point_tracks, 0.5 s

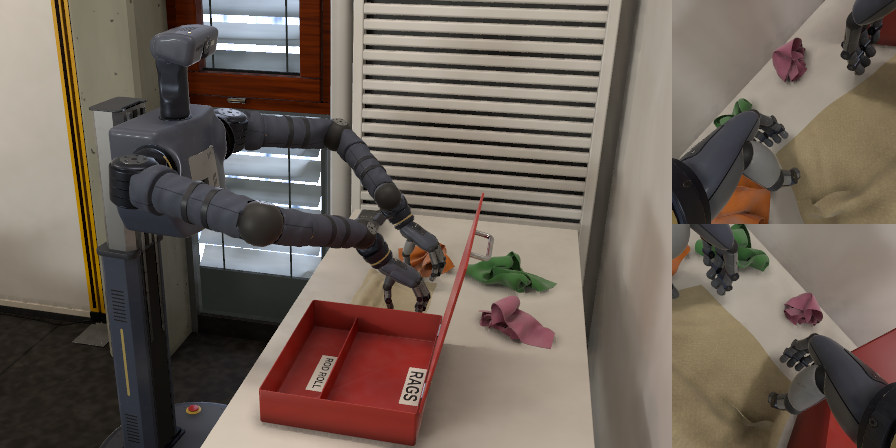R 166 197 1910, 2 92 38, 100 0 -5, 50, tips 15 14 125, 21 79 125, 4 79 126, -13 80 122, -28 82 110. L 224 130 2077, 1 93 37, -90 -15 41, 50, tips 15 -14 124, 21 -79 125, 4 -79 125, -13 -80 122, -28 -82 109. Base. Camera 1747, 0 -93 -38
0: (404.3, 259.5, 1.865)
1: (389.0, 304.2, 1.912)
2: (417.8, 304.4, 1.908)
3: (0.015, 0.014, 0.125)
4: (0.021, 0.079, 0.125)
5: (0.004, 0.079, 0.126)
6: (-0.013, 0.080, 0.122)
7: (-0.028, 0.082, 0.110)
10: (421.4, 230.1, 2.033)
11: (407.5, 269.9, 2.091)
12: (432.6, 274.6, 2.063)
13: (0.015, -0.014, 0.124)
14: (0.021, -0.079, 0.125)
15: (0.004, -0.079, 0.125)
16: (-0.013, -0.080, 0.122)
17: (-0.028, -0.082, 0.109)
base: (0.000, 0.000, 0.000)

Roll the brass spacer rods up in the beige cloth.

0: (401.6, 266.4, 1.874)
1: (386.5, 310.7, 1.921)
2: (415.0, 310.9, 1.918)
7: (-0.028, 0.081, 0.110)
10: (420.4, 237.0, 2.041)
11: (406.6, 276.4, 2.099)
12: (431.4, 281.2, 2.070)
